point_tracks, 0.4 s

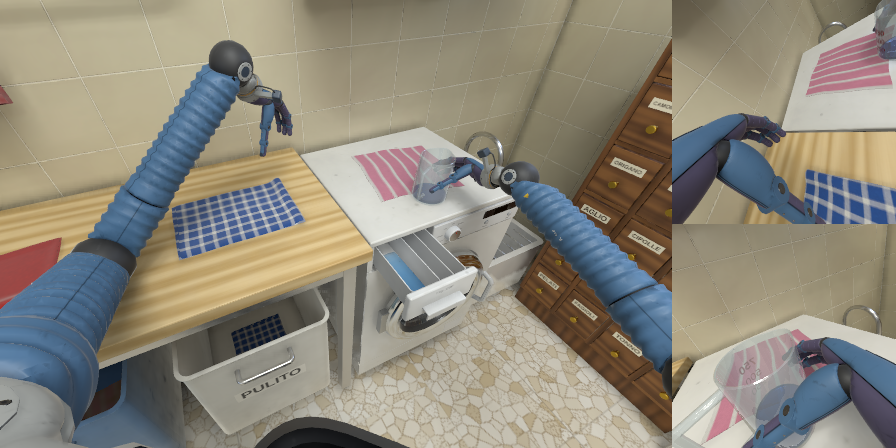R 302 -141 933, -81 20 55, 32 -62 71, 116, tips 15 -27 139, 23 111 142, 6 111 142, -11 111 137. L -165 -225 832, 1 76 65, -34 62 -71, 116, tips 15 27 139, 23 -111 142, 6 -111 142, -11 -111 137. Camera 580, -1 -75 -66
0: (476.0, 164.8, 0.867)
1: (432.0, 189.0, 0.884)
2: (436.1, 165.9, 0.981)
3: (0.015, -0.027, 0.139)
4: (0.023, 0.111, 0.142)
5: (0.006, 0.111, 0.142)
6: (-0.011, 0.111, 0.137)
10: (267.7, 94.8, 0.754)
11: (261.8, 151.6, 0.784)
12: (285.8, 130.1, 0.881)
13: (0.015, 0.027, 0.139)
14: (0.023, -0.111, 0.142)
15: (0.006, -0.111, 0.142)
16: (-0.011, -0.111, 0.137)

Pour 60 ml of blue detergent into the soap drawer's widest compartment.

0: (499.7, 162.9, 0.842)
1: (453.9, 187.8, 0.859)
2: (455.9, 164.3, 0.956)
10: (267.8, 94.8, 0.754)
11: (261.9, 151.5, 0.784)
12: (285.9, 130.1, 0.880)
